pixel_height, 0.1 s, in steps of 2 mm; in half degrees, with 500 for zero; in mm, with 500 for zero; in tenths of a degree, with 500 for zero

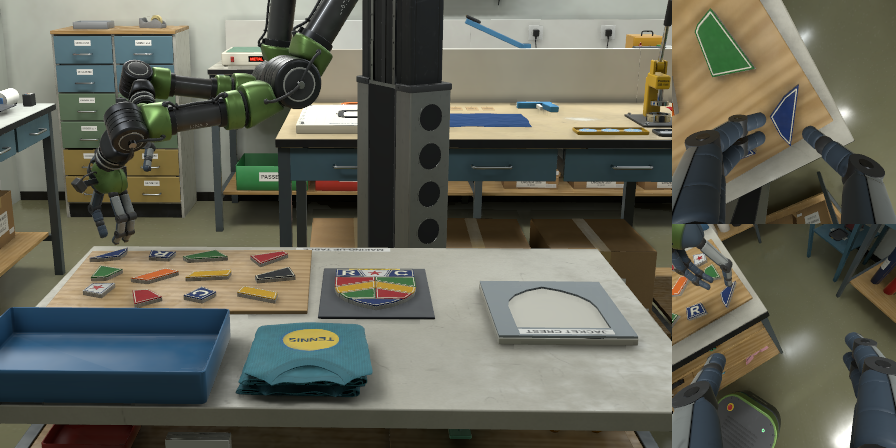R -489 438 2058, -30 76 -58, -87 2 49, 126, tips 0 -75 146, 12 74 147, -12 74 147. L -456 524 1784, 0 100 0, -76 0 65, 40, tips 0 29 145, 12 -28 146, -12 -28 146. Base. Camera 1435, 0 27 96, 100 0 0

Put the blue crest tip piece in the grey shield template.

R122162499 L111237451500500500501t500500500i500499500m500499500 B500500500
